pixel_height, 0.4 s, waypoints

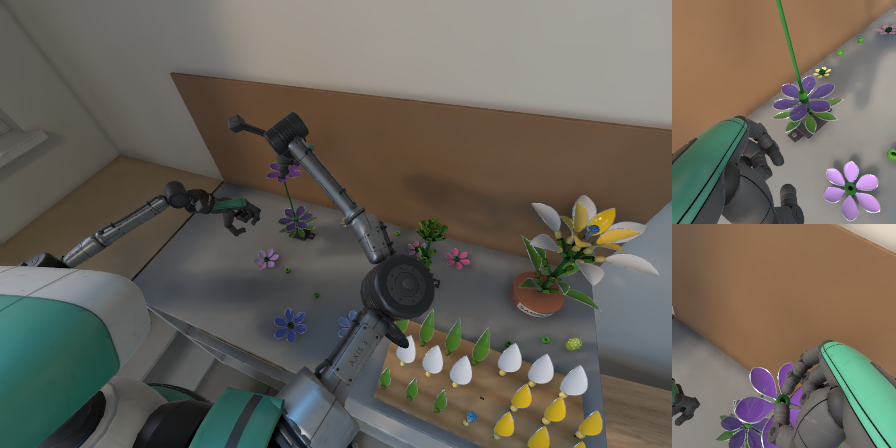R -174 483 587, -31 95 5, 18 0 98, 3, tips 18 33 107, 18 58 108, 7 45 63, -10 43 56, -22 42 51. L -326 676 567, 23 95 -23, -69 0 -72, 12, tips 18 -28 107, 17 -66 108, 6 -44 74, -10 -40 66, -21 -39 60. Base. Camera 761, -7 76 64, 100 10 0

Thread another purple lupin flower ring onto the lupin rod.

R279167272501500500497t500506496i501493496m500500500r500500500l500500500 L249228086500500500501t500500500i500500500m500500500r500499499l500500500 B500500500
